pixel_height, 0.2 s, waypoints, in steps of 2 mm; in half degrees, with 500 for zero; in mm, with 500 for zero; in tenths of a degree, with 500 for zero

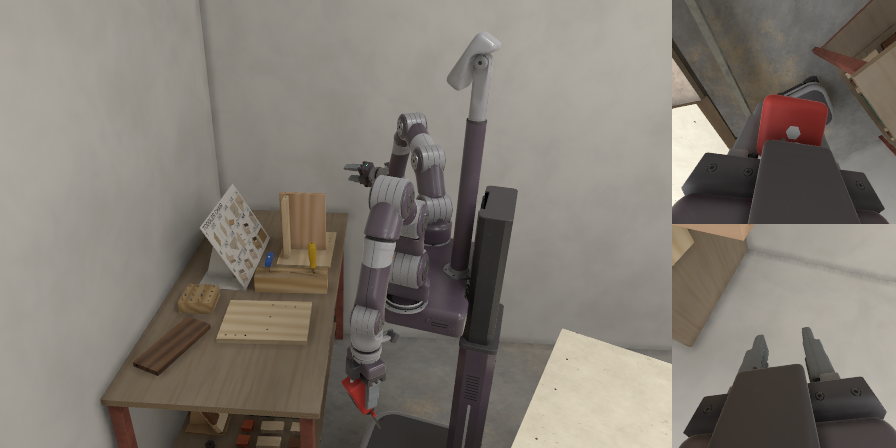R 56 795 2033, -75 16 64, -35 -92 -18, 46. L 67 937 942, 0 100 0, -51 0 86, 46. Base. Camera 1908, 0 45 89, 100 0 0

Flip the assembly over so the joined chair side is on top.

R347175552525483487500 L363394486500500500490 B500500500
